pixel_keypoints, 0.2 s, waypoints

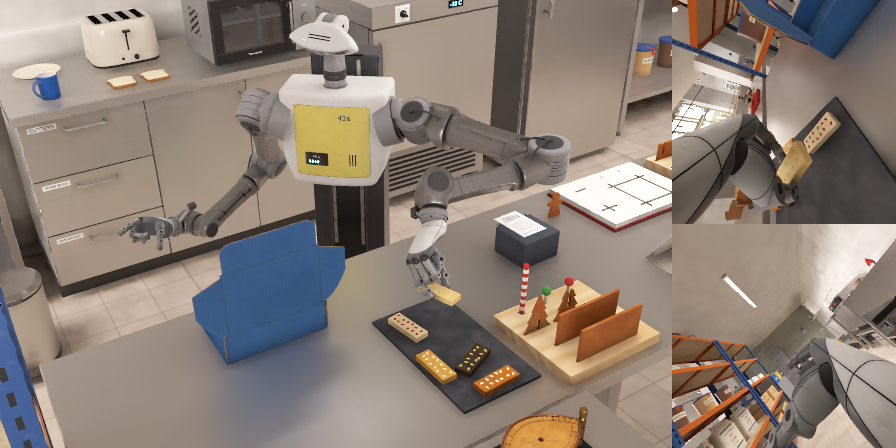R -589 45 2231, -8 48 -87, -95 -30 -8, 74, tips 9 -10 133, 17 112 134, 7 48 80, -11 44 71. L 224 144 1636, 41 91 9, 68 -37 63, 19, tips 15 -26 134, 17 -73 135, 7 -48 68, -11 -47 60. Base. Camera 1897, -4 -86 -50

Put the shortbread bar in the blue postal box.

R317493500321529500290513500t500500500i500500500m500500500r501500500 L571516505595587502587593508t500492498i500507498m500500500r500500500
